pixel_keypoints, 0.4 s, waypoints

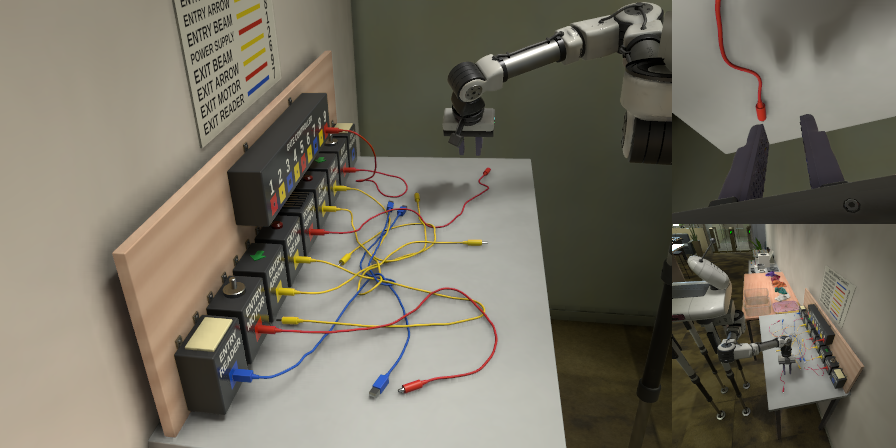R 321 -179 1460, 21 53 82, -96 -6 28, 28. Base. Camera 643, -8 -88 -47

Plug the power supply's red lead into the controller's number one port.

R642353546657402538638398543
